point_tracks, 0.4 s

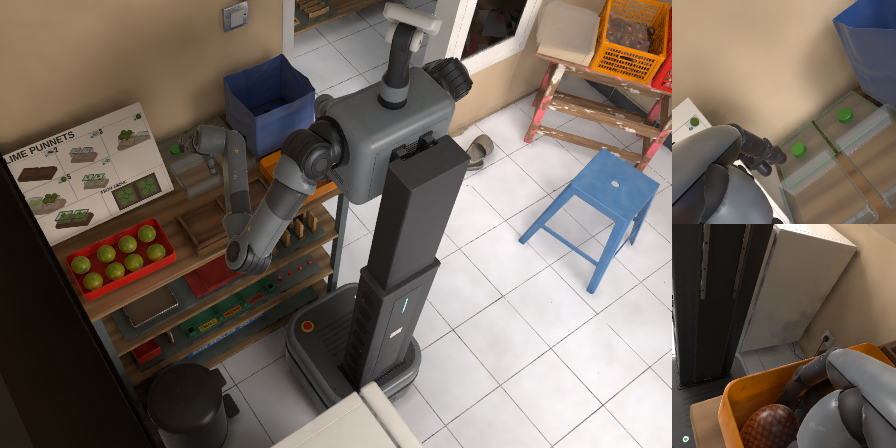R -16 -175 2189, 15 49 86, -28 85 -44, 33, tips 16 22 123, 26 74 124, 6 70 123, -13 40 60. L -396 -195 1975, -7 56 83, 59 69 -42, 96, tips 17 13 122, 29 -106 123, 6 -107 125, -18 -107 121. Base. Camera 1726, 7 -57 -82
0: (324.2, 147.9, 2.086)
1: (332.4, 163.0, 2.200)
2: (327.8, 176.1, 2.177)
3: (0.016, 0.022, 0.123)
4: (0.026, 0.074, 0.124)
5: (0.006, 0.070, 0.123)
6: (-0.013, 0.040, 0.060)
10: (197.0, 129.6, 1.876)
11: (211.2, 169.9, 1.950)
12: (191.6, 144.5, 1.999)
13: (0.017, 0.013, 0.122)
14: (0.029, -0.106, 0.123)
15: (0.006, -0.107, 0.125)
16: (-0.018, -0.107, 0.121)
base: (0.000, 0.000, 0.000)

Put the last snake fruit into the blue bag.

0: (323.7, 139.4, 2.058)
1: (332.6, 157.7, 2.167)
2: (328.2, 167.0, 2.151)
3: (0.018, 0.033, 0.121)
4: (0.025, 0.066, 0.123)
5: (0.006, 0.067, 0.123)
6: (-0.013, 0.041, 0.057)
10: (197.0, 129.6, 1.876)
11: (211.2, 169.9, 1.950)
12: (191.5, 144.5, 1.999)
